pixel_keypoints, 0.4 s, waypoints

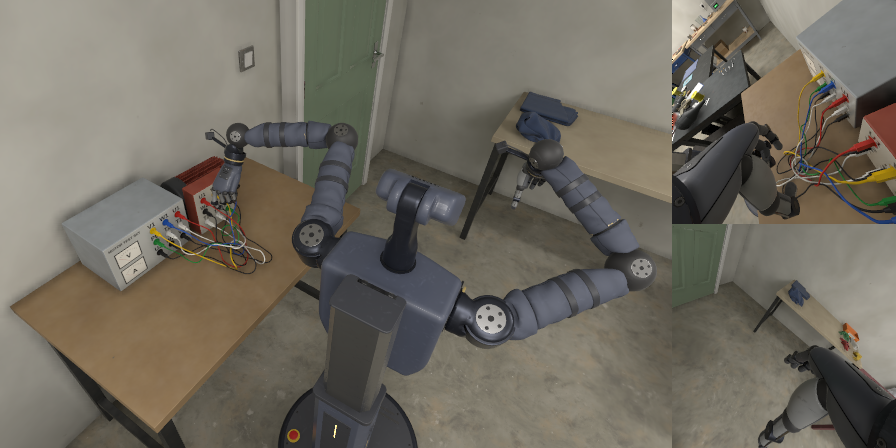R 522 -86 1189, -7 73 68, 49 -57 66, 96, tips 15 -12 123, 21 106 124, 4 106 125, -13 107 122, -28 104 102. L -350 -79 1347, 0 59 80, 45 -72 53, 34, tips 15 -15 113, 15 -84 117, 6 -43 74, -10 -40 66, -21 -39 59. Base. Camera 1107, 7 -73 -68

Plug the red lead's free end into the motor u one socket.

R696401500t500500500 L385424494402448502386477487t500527510i501478507m500500500r500500500l500500500 B500500500
